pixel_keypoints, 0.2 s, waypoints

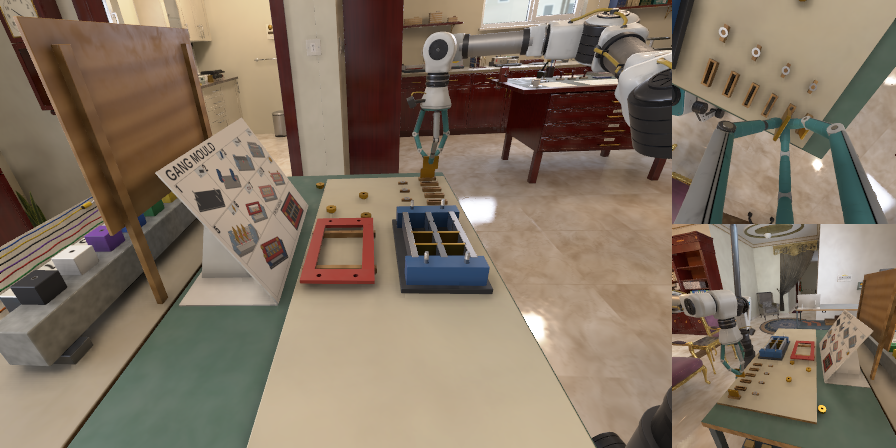R 281 -193 991, 5 88 48, 9 -48 87, 1, tips 0 -9 199, 4 4 198, -4 4 199. Base. Camera 417, -6 -88 -47

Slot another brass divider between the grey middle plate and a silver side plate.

R596326434593396431592392443t500516494i482489492m518487491 B500500500
